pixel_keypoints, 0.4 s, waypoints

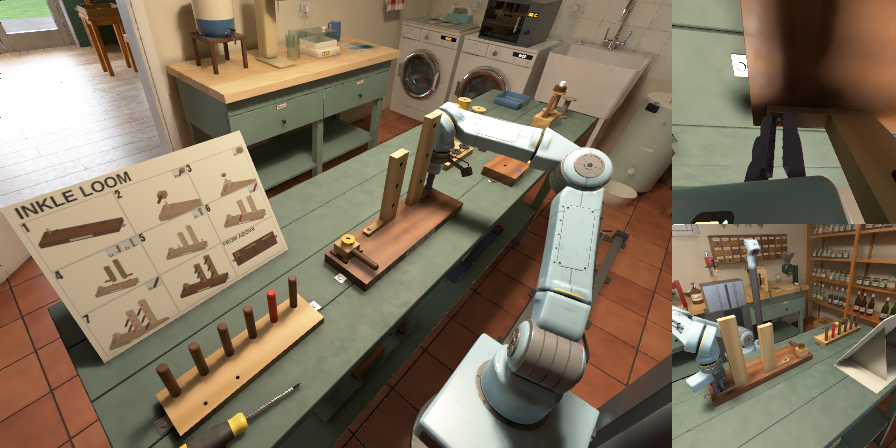R 275 -114 1002, -6 78 63, -44 54 -71, 9. Camera 601, 5 -76 -65

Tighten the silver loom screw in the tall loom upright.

R600385503593440495587441510
